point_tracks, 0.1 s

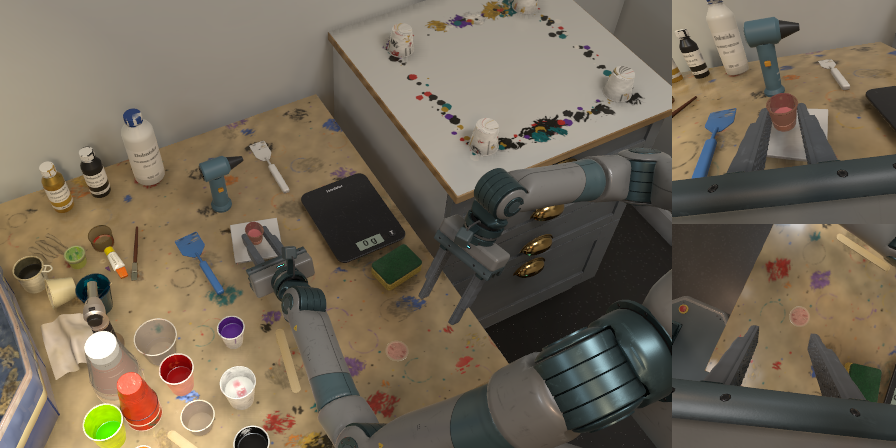R 198 152 1463, -33 79 52, -67 -58 46, 66. L -173 28 1680, -43 -50 75, 89 -36 27, 35. Camera 1391, -1 -62 -79
0: (465.9, 254.8, 1.401)
1: (456.5, 318.1, 1.443)
2: (423.2, 289.3, 1.484)
10: (276.0, 265.7, 1.590)
11: (266.8, 231.4, 1.688)
12: (243.6, 240.7, 1.673)

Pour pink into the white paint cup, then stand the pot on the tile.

0: (465.9, 254.9, 1.401)
1: (456.5, 318.2, 1.443)
2: (423.2, 289.4, 1.483)
10: (276.9, 266.2, 1.615)
11: (267.5, 233.0, 1.713)
12: (246.3, 241.2, 1.699)
